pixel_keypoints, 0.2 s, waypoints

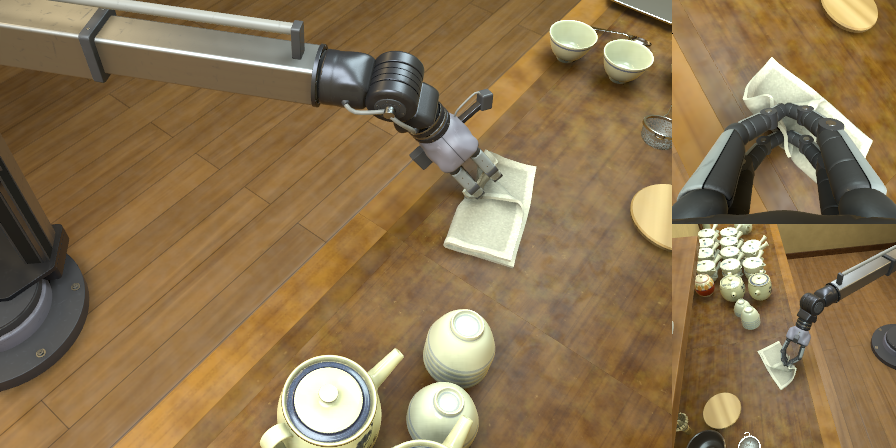R 228 -72 1014, 61 44 66, 33 61 -72, 0, tips 18 -3 147, 18 6 149, -18 9 148, -18 -7 147. Camera 791, 1 -61 -79

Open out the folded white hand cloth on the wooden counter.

R606378494640430497648439498t500530481i500456467m500457469r500541470
